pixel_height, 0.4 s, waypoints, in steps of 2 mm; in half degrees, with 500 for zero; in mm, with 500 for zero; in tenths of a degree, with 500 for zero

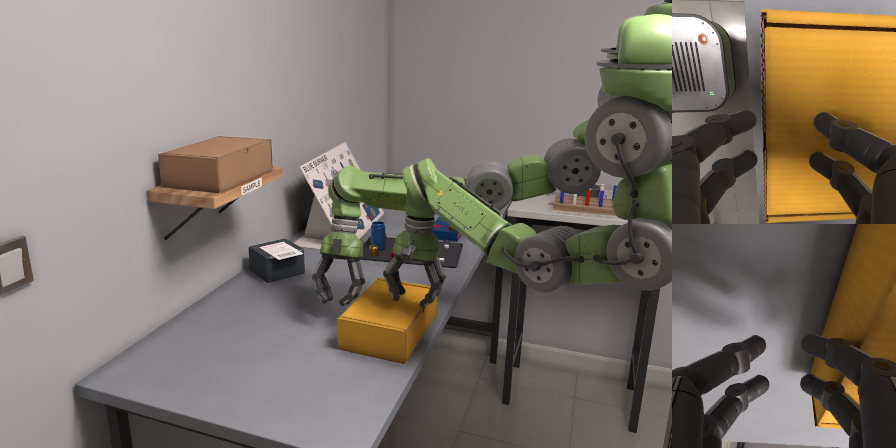R -9 591 1260, -13 95 -30, 95 3 -31, 27, tips 18 -21 147, 18 21 147, -18 21 147, -18 -21 147. L 154 554 1187, -6 100 3, -91 -7 42, 44, tips 18 31 147, 18 -29 146, -18 -30 146, -18 30 147. Base. Camera 1525, -1 31 95, 100 2 0

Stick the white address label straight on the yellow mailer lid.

R343272490500500500499t500499500i500500500m500500500r500500500 L399296496504482506502t500500500i500499500m500500500r500501500 B500500500
